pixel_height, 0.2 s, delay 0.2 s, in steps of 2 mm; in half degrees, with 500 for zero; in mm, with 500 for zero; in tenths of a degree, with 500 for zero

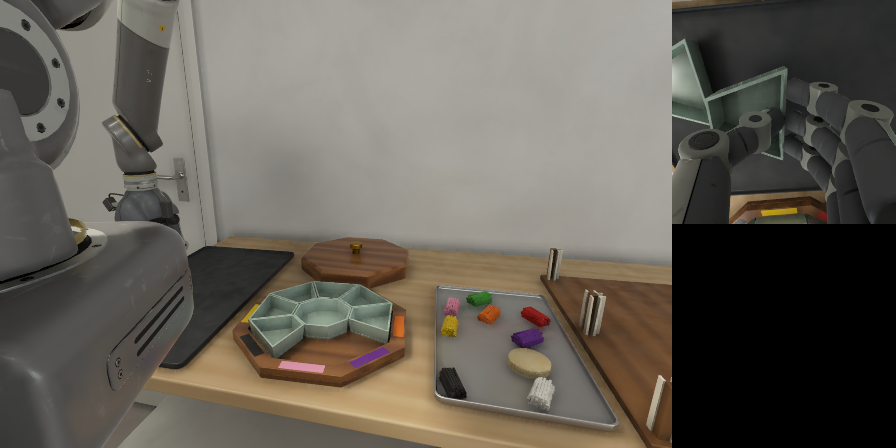R -384 296 719, -1 100 1, 37 -1 93, 0, tips 0 -11 175, 30 8 178, 0 9 178, -30 9 178. Base. Camera 1193, -1 27 96, 100 2 0

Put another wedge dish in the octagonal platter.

R188271455499552499500t500526485i500486494m500487494r500487495 B500500500
